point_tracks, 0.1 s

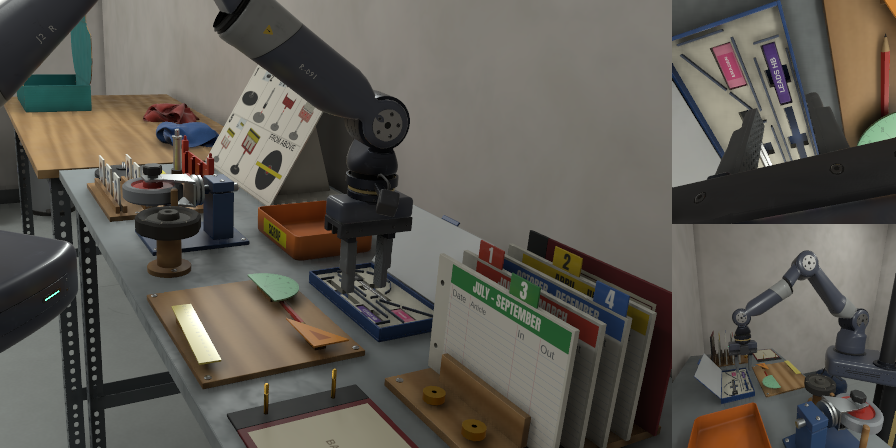R 39 78 995, -6 95 31, -88 9 -46, 41. Base. Camera 426, 5 -95 -31
0: (369.6, 195.8, 0.958)
1: (381.9, 276.2, 1.009)
2: (344.0, 281.9, 0.981)
base: (0.000, 0.000, 0.000)

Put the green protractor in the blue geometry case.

0: (331.1, 187.9, 0.974)
1: (352.5, 266.5, 1.031)
2: (298.1, 274.0, 0.990)
